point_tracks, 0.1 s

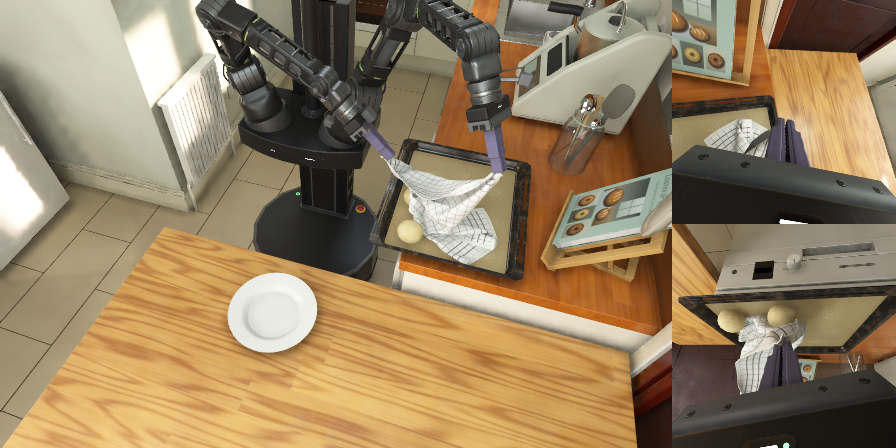R 146 -195 1259, 69 67 27, 27 -58 77, 2. L 356 -125 997, 28 91 32, -65 42 -63, 2. Camera 1112, 0 -64 -77
0: (358.6, 120.8, 1.227)
1: (387.2, 154.5, 1.251)
2: (388.6, 150.8, 1.268)
10: (488.3, 111.7, 0.959)
11: (495.7, 167.4, 0.990)
12: (500.0, 163.9, 1.003)

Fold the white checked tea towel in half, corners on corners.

0: (358.9, 104.4, 1.185)
1: (387.6, 140.4, 1.207)
2: (388.4, 137.8, 1.224)
10: (494.1, 101.4, 0.941)
11: (504.6, 158.4, 0.964)
12: (509.3, 154.9, 0.979)
